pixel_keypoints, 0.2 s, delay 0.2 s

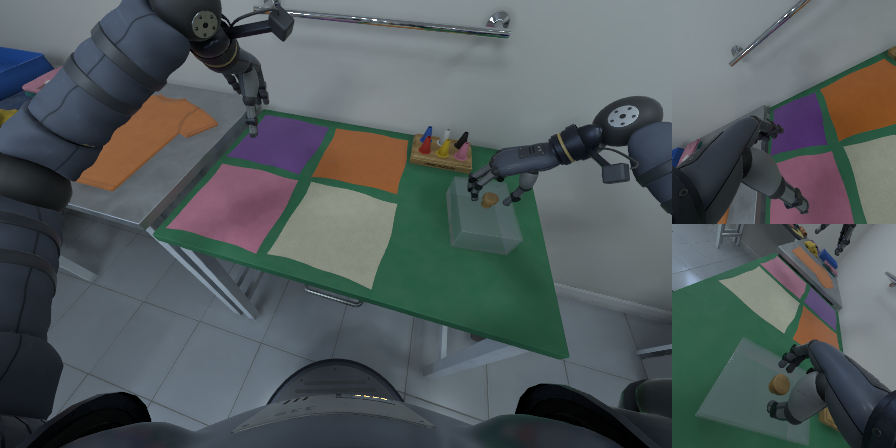R 348 -60 560, 0 59 81, -95 -26 18, 52, tips 15 13 125, 24 80 125, 6 81 125, -10 41 66, -22 40 59. L -156 -221 501, 0 59 81, 2 81 -59, 96, tips 15 12 123, 21 -106 124, 4 -106 125, -13 -107 122, -28 -104 102. Base. Head -1 54. Camera 1269, 0 -59 -81

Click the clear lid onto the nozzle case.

R686393501668463503639454499t500506500i500496500m500496500r500500499l500500500 L403230501 B500500500
